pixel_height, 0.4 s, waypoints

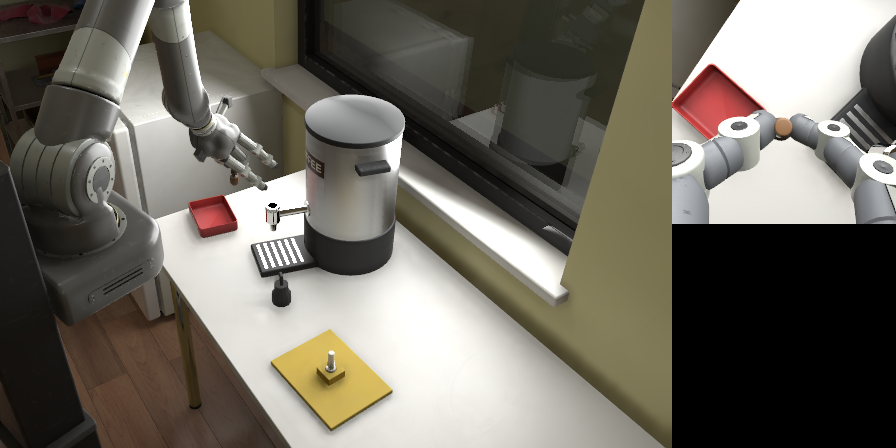R -225 925 1439, 25 85 46, 89 -1 -46, 6, tips 0 -17 175, 30 96 176, 0 12 178, -30 97 176. Camera 1163, 2 61 79, 100 -3 0

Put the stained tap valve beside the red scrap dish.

R208185124504461499494t500525487i500500500m500459475r500500500
